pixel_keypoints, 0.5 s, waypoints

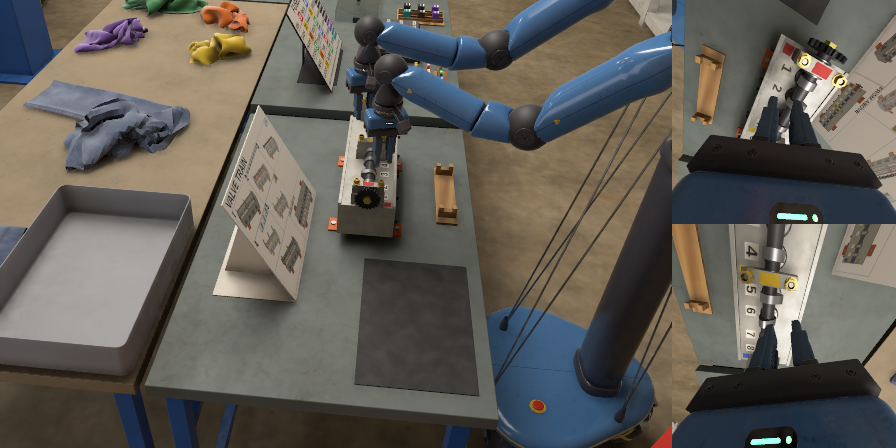R 73 -293 1696, -4 78 63, -96 14 -22, 23. L 113 -161 1547, -4 78 63, -98 9 -17, 20. Base. Camera 1057, 4 -78 -63

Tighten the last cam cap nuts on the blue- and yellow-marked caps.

R531259521529314528526327511 L550318521544390513547378528 B500500500
